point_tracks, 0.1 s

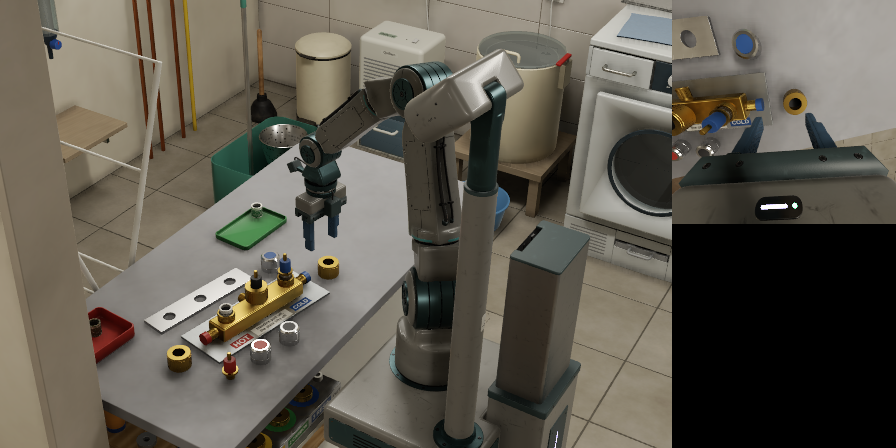R -32 30 2282, 0 84 55, 69 -40 60, 60. Base. Camera 1387, 0 -84 -55
0: (319.9, 189.9, 2.216)
1: (307.3, 244.6, 2.257)
2: (333.2, 229.6, 2.306)
base: (0.000, 0.000, 0.000)

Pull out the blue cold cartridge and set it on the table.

0: (304.1, 185.4, 2.174)
1: (291.6, 241.3, 2.215)
2: (318.3, 226.1, 2.264)
